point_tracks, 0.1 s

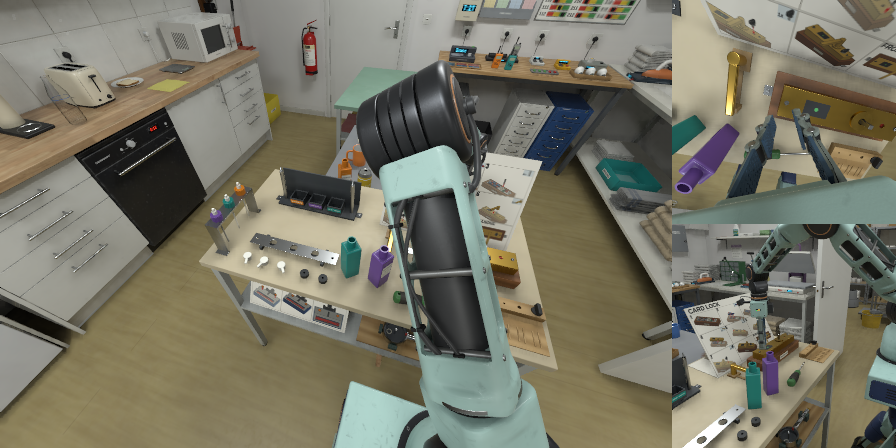R 280 30 735, 3 70 71, 98 -16 13, 32. Base. Camera 681, 0 -68 -73
0: (442.6, 202.2, 0.649)
1: (422.8, 235.0, 0.732)
2: (439.4, 232.0, 0.738)
base: (0.000, 0.000, 0.000)

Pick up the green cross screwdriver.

0: (436.0, 211.6, 0.616)
1: (420.6, 250.1, 0.686)
2: (437.2, 238.5, 0.709)
